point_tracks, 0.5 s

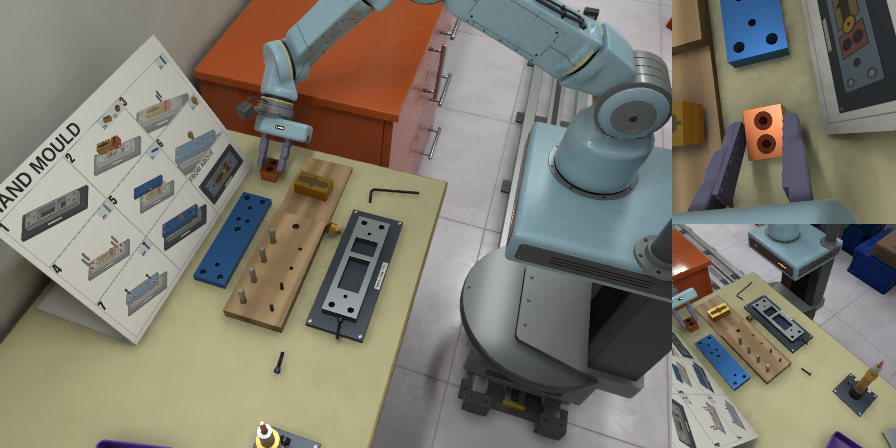R -140 -123 1051, -23 96 14, -94 -26 22, 31. Camera 1520, -1 -62 -79
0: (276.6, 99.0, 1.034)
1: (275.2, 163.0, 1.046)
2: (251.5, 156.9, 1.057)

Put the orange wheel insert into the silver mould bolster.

0: (281.2, 93.1, 1.012)
1: (270.3, 156.3, 1.028)
2: (260.5, 153.4, 1.033)
